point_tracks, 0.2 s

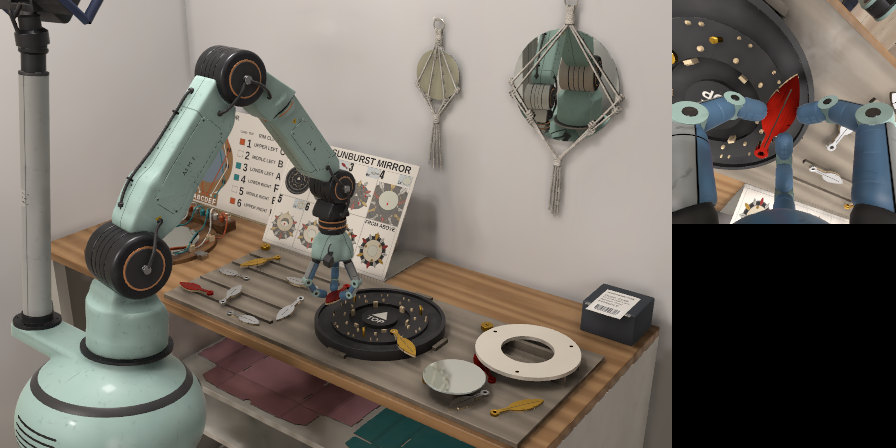R -7 156 1860, 1 95 32, -82 -18 55, 30, tips 0 -26 133, 18 12 132, -19 11 132. Base. Camera 950, -2 -92 -38
0: (331.6, 242.7, 1.821)
1: (341.5, 297.2, 1.846)
2: (322.6, 291.9, 1.874)
3: (0.000, -0.026, 0.133)
4: (0.018, 0.012, 0.132)
5: (-0.019, 0.011, 0.132)
base: (0.000, 0.000, 0.000)

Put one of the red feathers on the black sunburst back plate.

0: (334.1, 256.0, 1.770)
1: (341.4, 311.4, 1.797)
2: (329.3, 306.9, 1.820)
3: (0.000, -0.018, 0.128)
4: (0.016, 0.005, 0.130)
5: (-0.016, 0.006, 0.129)
